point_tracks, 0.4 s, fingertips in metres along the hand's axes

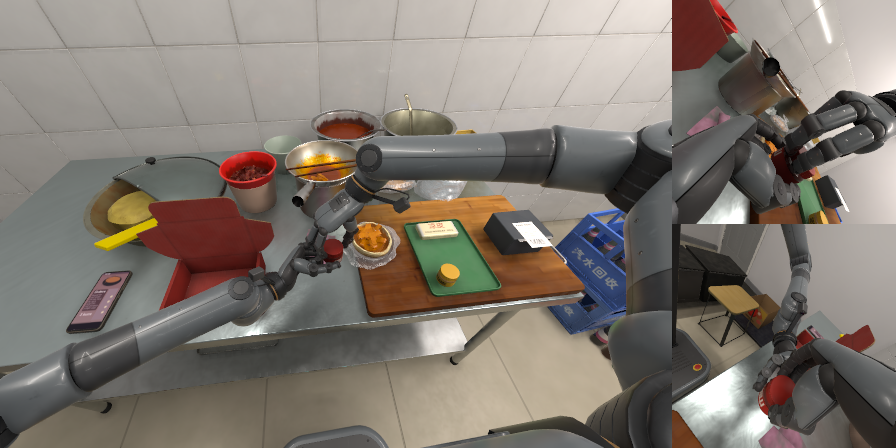R -4 52 577, -1 70 72, -93 26 -27, 38, tips 16 21 123, 26 75 125, 6 76 124, -14 43 56. L -6 76 603, 100 -7 6, 10 62 -78, 24, tips 16 -19 123, 26 -74 125, 6 -44 64, -14 -43 56. Base. Head -8 46. Camera 628, 0 -69 -72
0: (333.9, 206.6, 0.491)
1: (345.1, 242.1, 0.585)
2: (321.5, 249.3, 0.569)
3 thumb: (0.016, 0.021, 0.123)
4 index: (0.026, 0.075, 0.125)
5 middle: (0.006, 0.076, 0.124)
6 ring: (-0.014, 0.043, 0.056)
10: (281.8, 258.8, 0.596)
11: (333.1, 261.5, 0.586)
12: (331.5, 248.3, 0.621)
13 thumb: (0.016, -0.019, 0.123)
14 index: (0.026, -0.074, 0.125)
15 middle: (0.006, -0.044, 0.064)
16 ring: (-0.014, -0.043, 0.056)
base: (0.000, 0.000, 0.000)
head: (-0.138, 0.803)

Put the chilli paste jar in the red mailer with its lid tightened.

0: (333.8, 206.4, 0.490)
1: (341.7, 242.4, 0.583)
2: (324.9, 248.8, 0.569)
3 thumb: (0.021, 0.048, 0.116)
4 index: (0.025, 0.062, 0.122)
5 middle: (0.006, 0.061, 0.120)
6 ring: (-0.013, 0.042, 0.057)
10: (281.3, 259.1, 0.596)
11: (332.8, 262.1, 0.585)
12: (331.0, 247.6, 0.623)
13 thumb: (0.016, -0.016, 0.123)
14 index: (0.026, -0.077, 0.125)
16 ring: (-0.013, -0.042, 0.056)
